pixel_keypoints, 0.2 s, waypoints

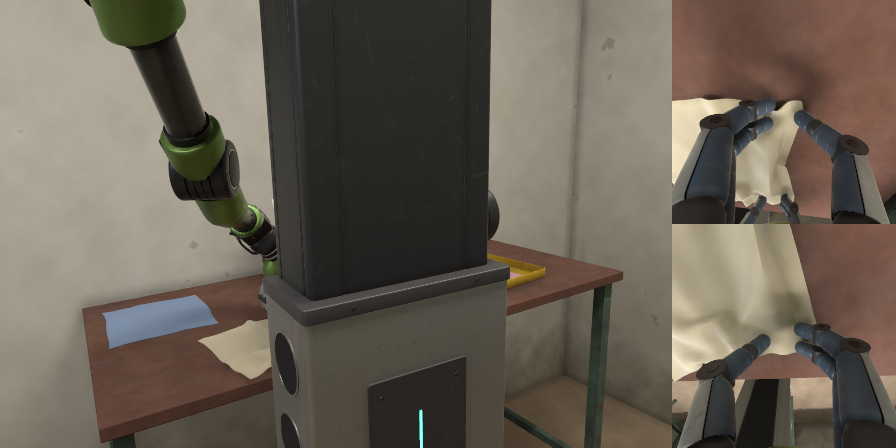R -43 249 1075, 1 98 18, 87 -10 49, 26, tips 0 -24 146, 12 19 146, -12 19 146. L -138 219 1242, 0 99 17, 87 -8 49, 21, tips 0 20 145, 12 -18 146, -12 -19 146. Base. Camera 474, -4 -98 -20

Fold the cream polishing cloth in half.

R481590503470673498495665506t500497500i500515501m500516501 L446558502456624505436629499t500512500i500494500m500495500 B500500500
